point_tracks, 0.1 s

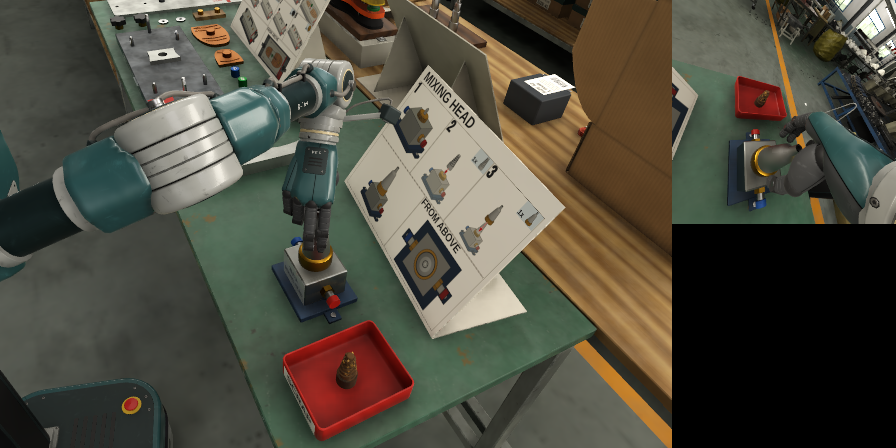R -27 4 818, -7 71 70, -12 69 -71, 63, tips 15 8 124, 24 86 126, 6 86 126, -9 40 65, -22 40 58. Camera 723, 7 -71 -70
0: (322.2, 166.8, 0.734)
1: (321.5, 208.5, 0.848)
2: (314.2, 244.4, 0.789)
3: (0.015, 0.008, 0.124)
4: (0.024, 0.086, 0.126)
5: (0.006, 0.086, 0.126)
6: (-0.009, 0.040, 0.065)
7: (-0.022, 0.040, 0.058)

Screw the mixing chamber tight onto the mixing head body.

0: (323.5, 143.5, 0.706)
1: (322.8, 188.4, 0.822)
2: (314.7, 227.4, 0.758)
3: (0.015, 0.004, 0.124)
4: (0.024, 0.089, 0.125)
5: (0.006, 0.090, 0.126)
7: (-0.021, 0.040, 0.059)
